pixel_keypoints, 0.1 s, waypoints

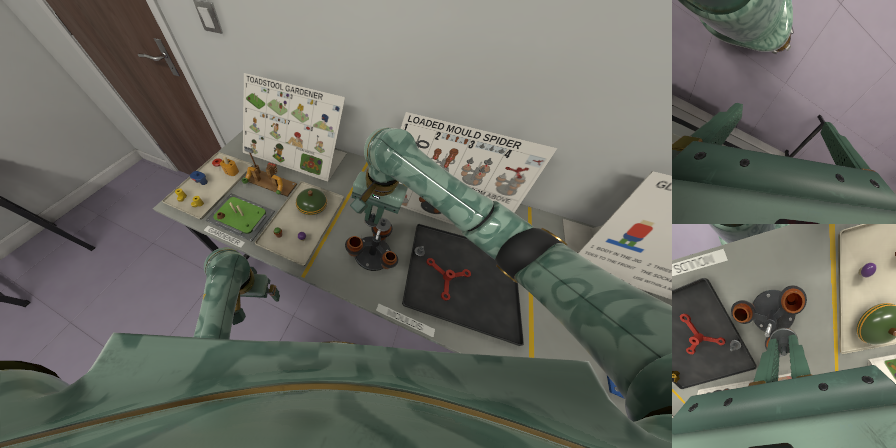R 95 -19 581, 0 54 84, -91 -35 23, 15. L -231 208 649, 0 55 83, -100 -4 3, 110. Base. Camera 660, 0 -55 -83

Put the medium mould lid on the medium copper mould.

R524469549523512544516508538 L405585500 B500500500
